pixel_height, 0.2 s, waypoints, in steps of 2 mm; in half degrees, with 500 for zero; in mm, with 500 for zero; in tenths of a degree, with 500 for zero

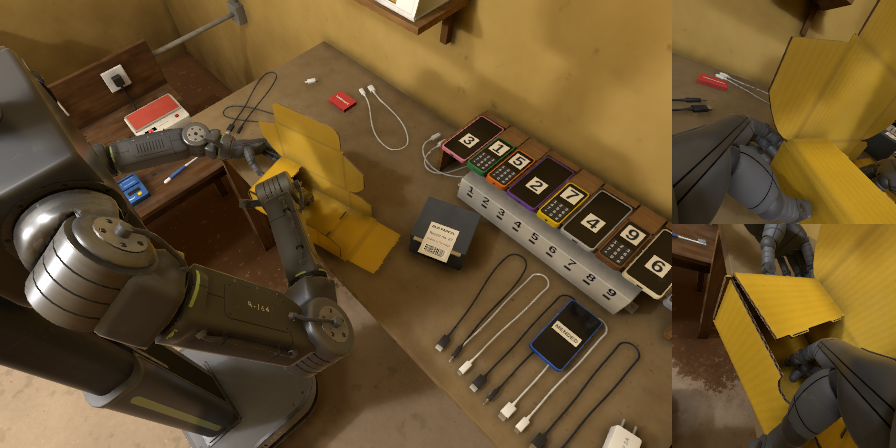R -172 797 537, -5 99 -15, 15 15 98, 76, tips 13 -7 103, 18 88 104, 2 76 106, -10 89 102, -23 88 86. L -221 764 667, 64 40 -65, -72 0 -70, 57, tips 11 -6 104, 18 -76 105, 3 -76 105, -10 -73 102, -23 -75 92. Base. Camera 1668, -7 84 54, 100 9 0

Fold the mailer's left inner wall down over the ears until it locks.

R294221429494501502496t500501500i500500500m501493502r500500500l500500500 L274166452500500500483t502493500i500504500m500503500r500503500l500503500 B500500500
